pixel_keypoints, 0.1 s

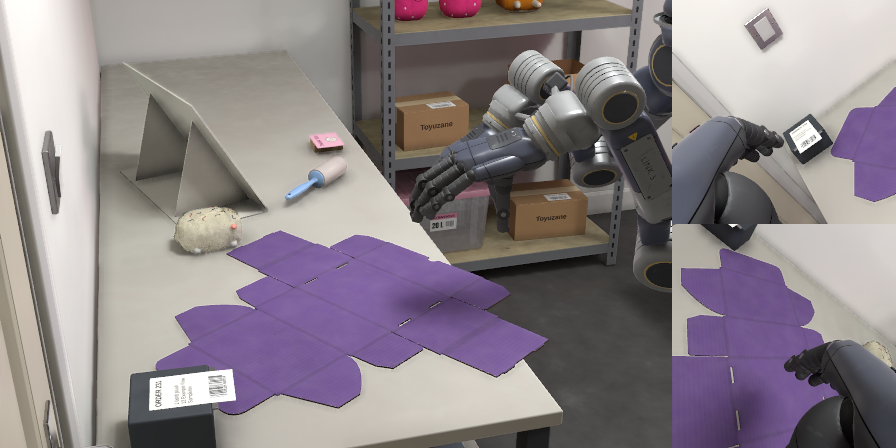R 211 -26 1504, 3 91 41, -99 9 -12, 96, tips 15 -12 123, 21 106 124, 4 106 125, -13 107 122, -28 104 102. L 159 -12 1180, -25 84 48, 97 20 15, 96, tips 15 12 123, 21 -106 124, 4 -106 125, -13 -107 122, -28 -104 102. Base. Camera 792, -3 -91 -41

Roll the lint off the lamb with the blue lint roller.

R629371500 L650322495651464496569420498 B500500500
